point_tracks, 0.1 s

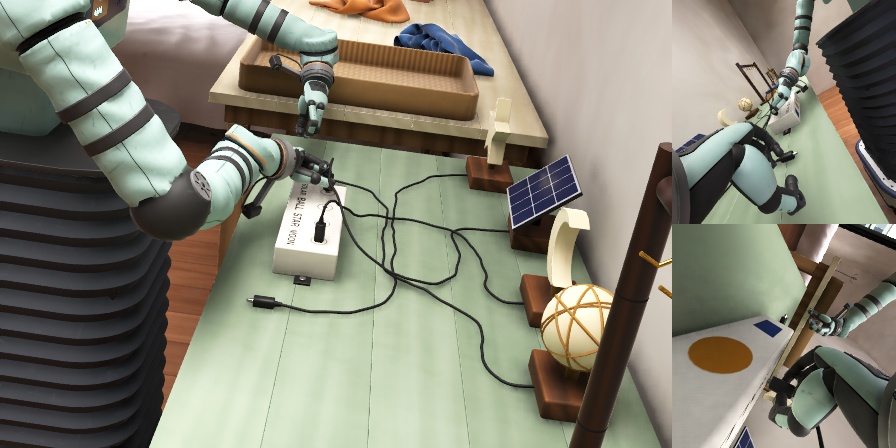R -1 -69 1414, 87 38 32, -12 -47 88, 2, tips 13 28 89, 15 49 91, 5 38 53. L -62 -159 1616, -28 96 10, -33 -19 92, 17, tips 13 -19 91, 14 -60 91, 5 -37 62. Camera 605, 12 -90 -43
0: (268.4, 150.7, 1.376)
1: (335.2, 183.3, 1.405)
2: (333.5, 177.4, 1.424)
3: (0.013, 0.028, 0.089)
4: (0.015, 0.049, 0.091)
5: (0.005, 0.038, 0.053)
10: (319.3, 74.7, 1.604)
11: (298.7, 136.5, 1.633)
12: (304.5, 138.5, 1.599)
13: (0.013, -0.019, 0.091)
14: (0.014, -0.060, 0.091)
15: (0.005, -0.037, 0.062)

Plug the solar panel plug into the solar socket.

0: (268.5, 156.6, 1.378)
1: (335.1, 188.9, 1.408)
2: (333.6, 183.7, 1.425)
3: (0.018, 0.050, 0.076)
4: (0.020, 0.027, 0.075)
10: (319.7, 74.9, 1.604)
11: (298.9, 136.6, 1.633)
12: (304.8, 138.7, 1.599)
